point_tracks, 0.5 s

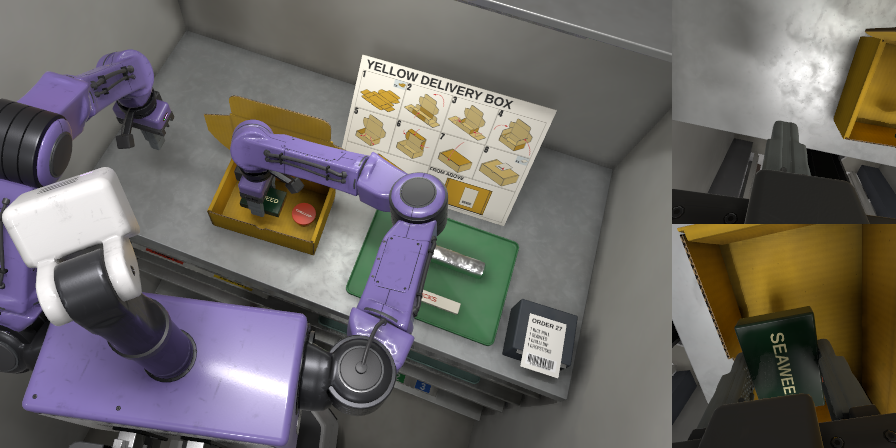R -160 -56 1218, -3 43 90, 30 -86 42, 57. L -370 -172 1150, -3 41 91, 95 29 -10, 0. Base. Camera 1186, 3 -42 -91
0: (256.6, 168.8, 1.110)
1: (255.8, 212.2, 1.202)
2: (268.3, 182.7, 1.235)
10: (139.2, 104.9, 1.040)
11: (160.5, 141.3, 1.149)
12: (151.7, 138.6, 1.151)
base: (0.000, 0.000, 0.000)

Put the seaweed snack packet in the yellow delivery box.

0: (254.7, 169.0, 1.111)
1: (254.1, 210.9, 1.205)
2: (265.8, 183.6, 1.235)
10: (139.5, 104.9, 1.040)
11: (161.0, 141.4, 1.148)
12: (151.9, 138.7, 1.150)
